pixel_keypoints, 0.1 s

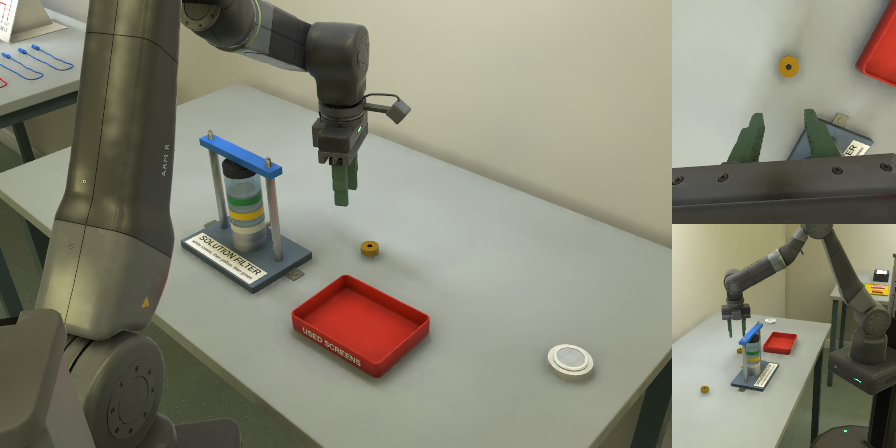R 16 -53 1099, 4 84 54, -29 53 -80, 41. Camera 668, -4 -84 -55

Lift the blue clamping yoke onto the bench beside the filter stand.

R480297492492394489478417495
